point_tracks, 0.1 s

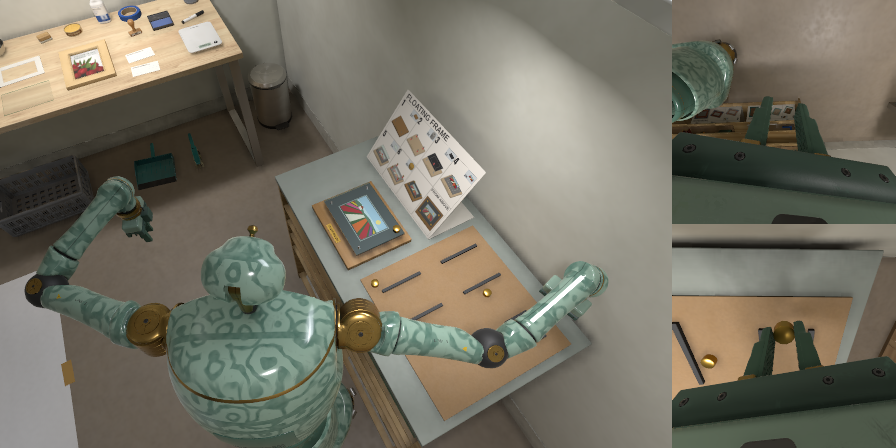R 608 246 1170, 3 54 84, 65 63 -42, 24. L -583 29 1280, 3 54 84, -20 -82 53, 28. Base. Camera 1201, -2 -54 -84
0: (568.1, 292.8, 1.069)
1: (542.4, 303.9, 1.179)
2: (555.9, 315.1, 1.160)
10: (129.9, 210.8, 1.179)
11: (147.7, 226.1, 1.293)
12: (147.0, 239.0, 1.268)
base: (0.000, 0.000, 0.000)

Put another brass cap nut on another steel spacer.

0: (549.0, 279.4, 1.076)
1: (527.7, 296.0, 1.179)
2: (534.9, 298.9, 1.174)
10: (129.9, 210.8, 1.179)
11: (147.6, 226.2, 1.293)
12: (146.9, 239.0, 1.268)
